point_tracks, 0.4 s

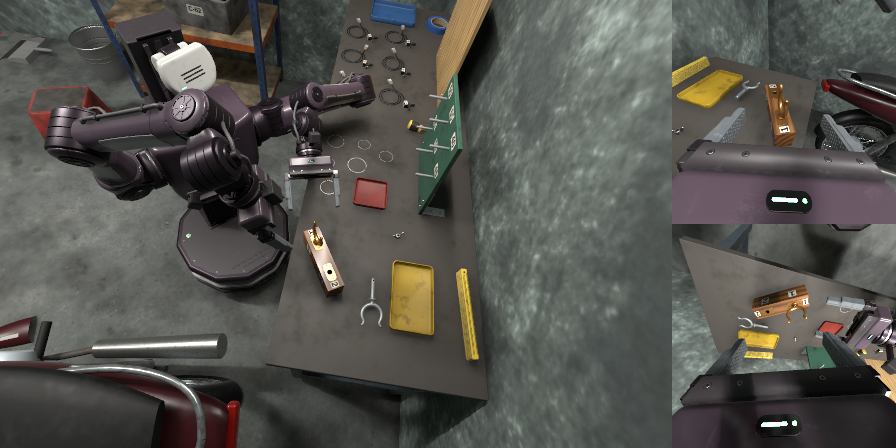R -110 -8 649, 34 37 86, -21 -87 46, 110. L -56 -52 827, 10 99 -12, -98 8 -15, 110. Camera 836, 9 -49 -87
0: (246.1, 191.9, 0.545)
1: (285.1, 248.0, 0.619)
2: (276.7, 192.5, 0.678)
10: (309.0, 158.1, 0.842)
11: (287.7, 204.7, 0.817)
12: (337.8, 201.2, 0.837)

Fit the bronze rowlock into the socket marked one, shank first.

done
